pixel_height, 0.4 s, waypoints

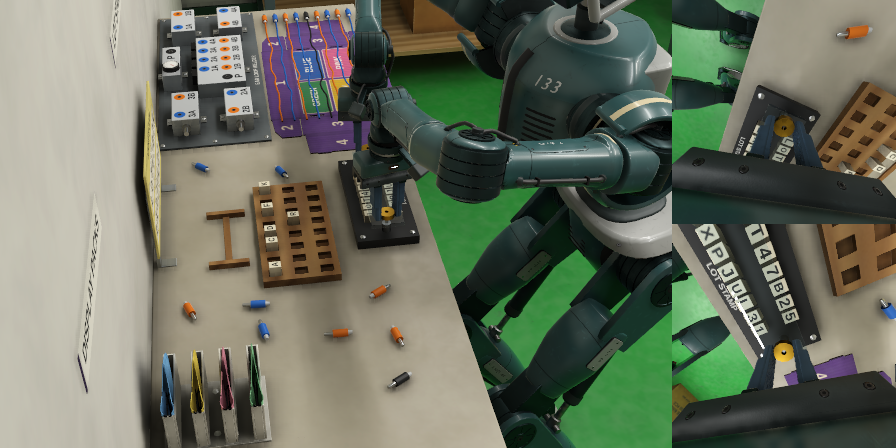R 43 1024 1516, 0 100 0, -100 0 3, 25. L 71 1022 1318, -1 100 -1, -94 -1 -34, 26. Base. Camera 1083, -1 62 78, 100 2 0

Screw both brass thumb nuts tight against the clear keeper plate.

R367147059500596501475 L386210060501597499474 B500500500
